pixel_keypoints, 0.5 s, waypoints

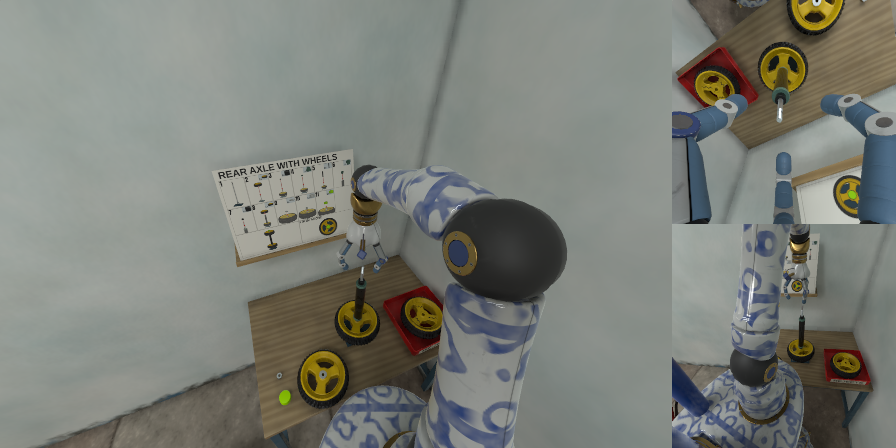R 72 104 679, 1 78 63, -79 -38 49, 80, tips 0 -48 147, 41 24 146, -41 24 147. Base. Camera 1572, 0 -78 -63

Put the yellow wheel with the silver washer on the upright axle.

R502610506516664501487630508t500500500i500500501m501500501 B500500500
